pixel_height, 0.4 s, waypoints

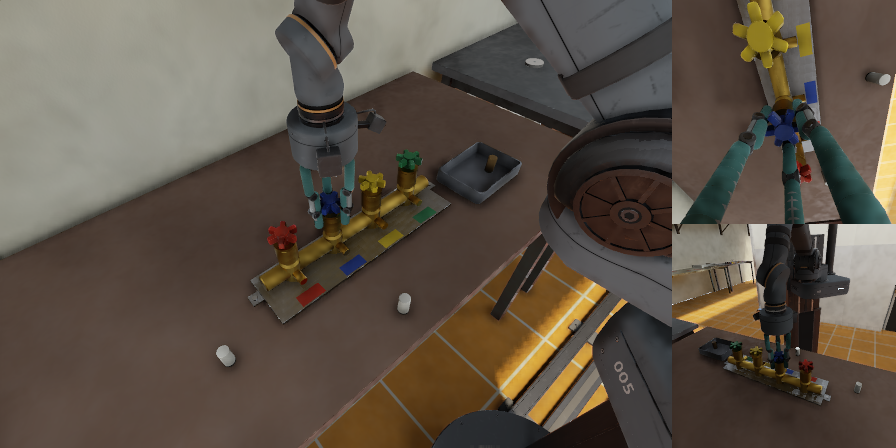R -35 452 439, 0 100 0, 93 0 -37, 39. Base. Camera 552, -4 74 67, 100 6 0

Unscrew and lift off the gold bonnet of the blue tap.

R330196146500500500491 B500500500
